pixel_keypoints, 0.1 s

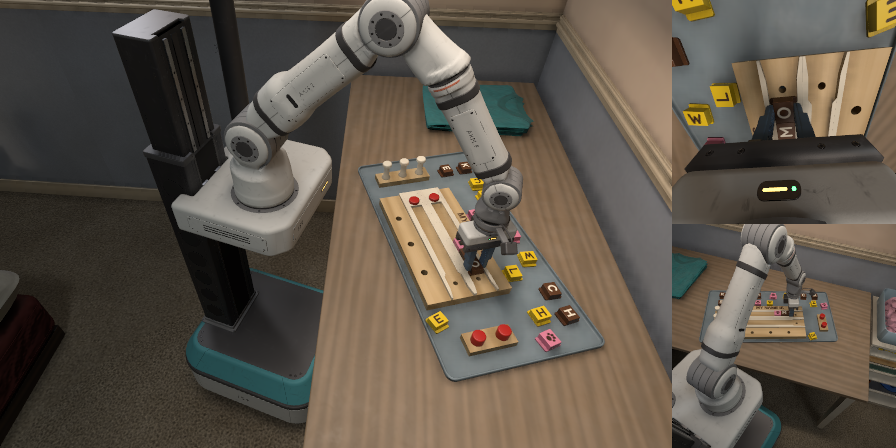R 317 89 1003, -1 71 71, -97 16 -17, 27. Base. Camera 826, 1 -70 -71

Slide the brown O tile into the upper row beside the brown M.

R650499504648551505625557503 B500500500
